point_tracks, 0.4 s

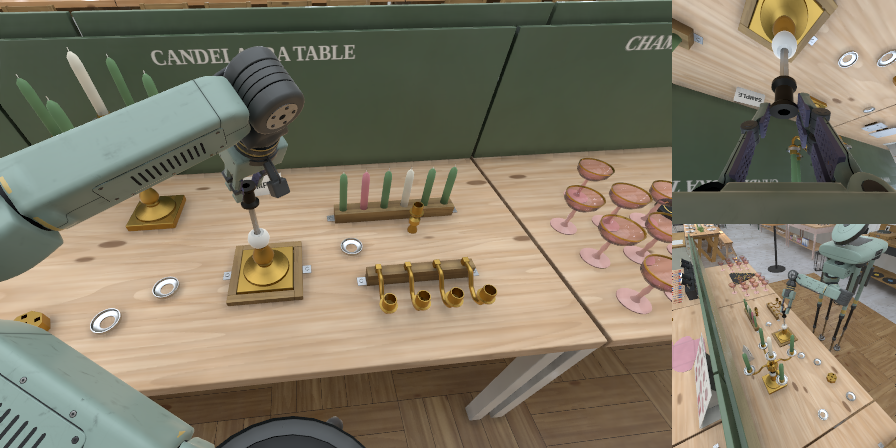R -166 -75 565, -35 31 89, -77 45 -46, 34. Base. Camera 1353, 0 -71 -70
0: (252.2, 148.9, 0.459)
1: (258.0, 177.2, 0.577)
2: (231.8, 188.4, 0.553)
base: (0.000, 0.000, 0.000)

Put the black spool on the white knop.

0: (257.1, 172.4, 0.488)
1: (260.4, 195.4, 0.605)
2: (238.3, 205.5, 0.584)
